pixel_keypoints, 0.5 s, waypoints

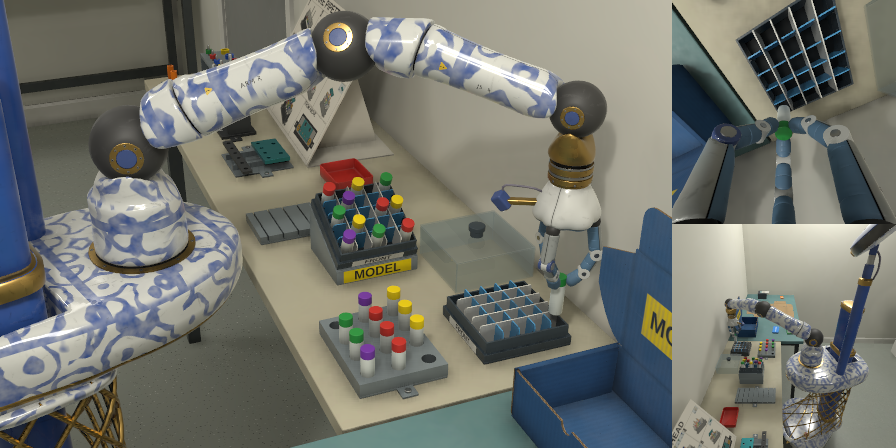R 318 73 1358, 2 89 46, 61 -38 70, 14, tips 0 -15 146, 13 7 146, -14 7 146. Base. Camera 818, -2 -88 -47

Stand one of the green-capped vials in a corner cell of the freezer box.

R726505515714618518721610511t500511494i486492491m516491490 B500500500
